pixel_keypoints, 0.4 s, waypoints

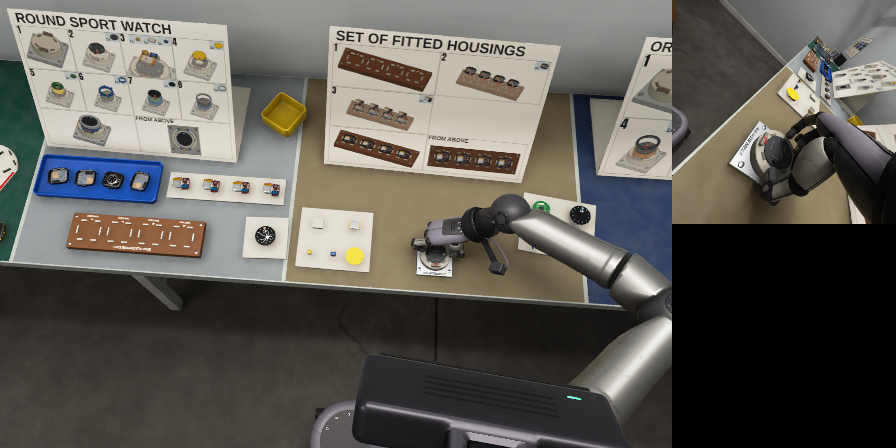R 199 59 1201, -3 47 88, -98 -17 5, 31, tips 13 9 91, 13 68 92, 5 37 55, -8 36 48. Base. Camera 1165, -1 -36 -93

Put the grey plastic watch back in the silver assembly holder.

R604492485602539486583529488t501507500i501491500m500500508r500498508 B500500500
